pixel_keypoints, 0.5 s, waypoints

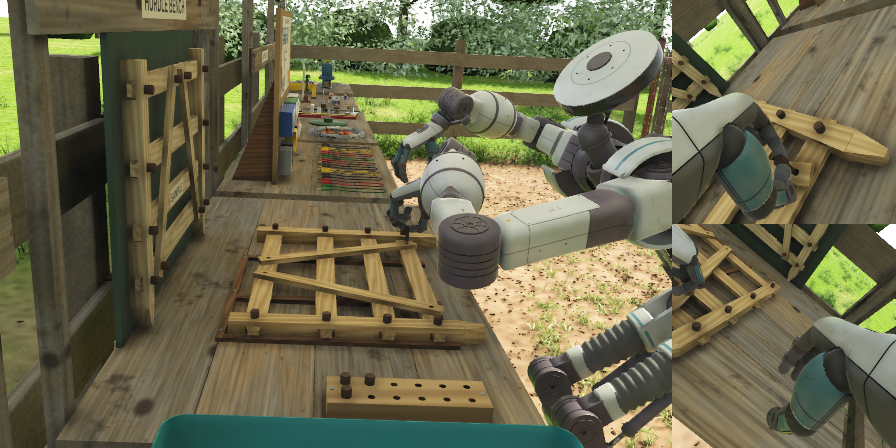R 245 -147 2013, -4 96 29, -98 2 -20, 52, tips 21 22 153, 30 94 155, 5 94 155. L 189 21 1759, -7 95 30, 84 22 -49, 3, tips 24 -40 133, 27 -73 135, 9 -55 81. Base. Camera 588, 5 -96 -29

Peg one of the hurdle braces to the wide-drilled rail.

R581370500587428500568428500t500500500i500500500m500500500 L572460505571524505566522503t501497499i500503499m500501500 B500499500
